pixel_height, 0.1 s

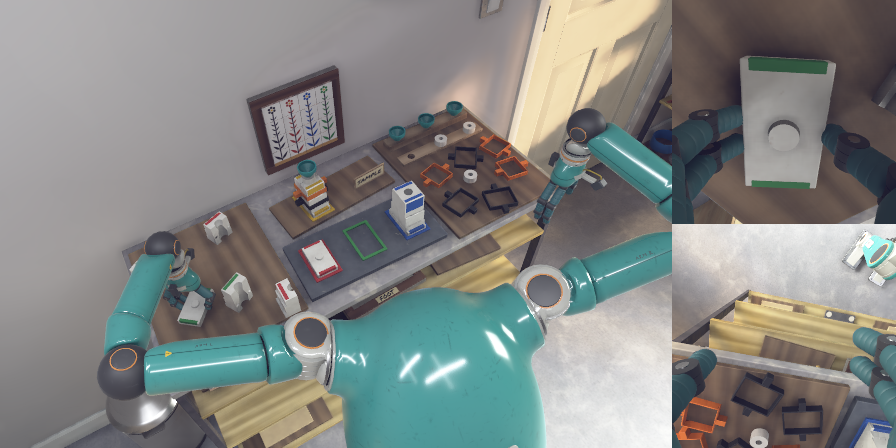R 454 935 807, 0 100 1, -73 1 -68, 99, tips 0 -59 145, 12 57 147, -12 57 147. L -445 1075 654, 0 100 -1, 98 0 -19, 53, tips 0 35 145, 12 -35 147, -12 -35 146. Base. Camera 1117, -6 77 64, 100 8 0

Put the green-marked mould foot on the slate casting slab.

R555202182500500500501t500500500i500500500m500500500 L192296070500498500485t500477494i500519496m500519496 B500500500
